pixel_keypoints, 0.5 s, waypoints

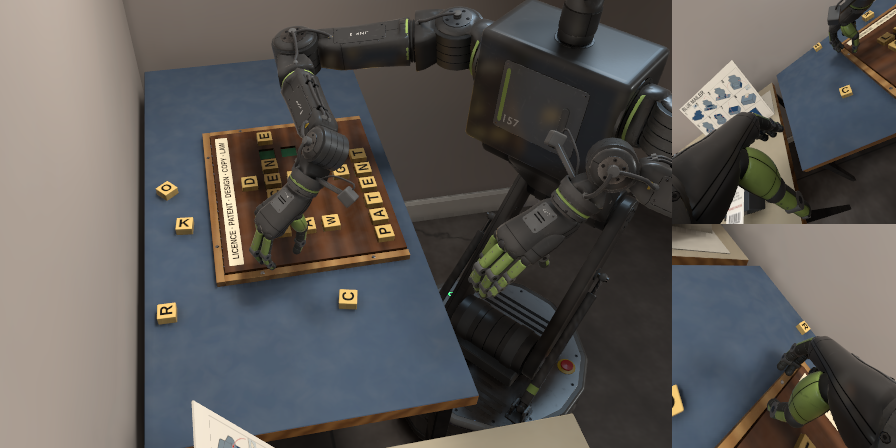R -98 57 1271, 0 71 71, -84 38 -38, 42, tips 15 19 124, 24 75 125, 6 75 125, -10 40 66, -22 39 59. L 267 71 1052, -1 71 70, 95 -22 24, 96, tips 15 12 123, 21 -106 124, 4 -106 125, -13 -107 122, -28 -104 102. Base. Camera 1016, 0 -70 -71

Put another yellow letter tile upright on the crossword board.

R511522474528590467491589486t500500500i500500500m500500500r500500500l500500500 L689485499706555500639582499 B500500500
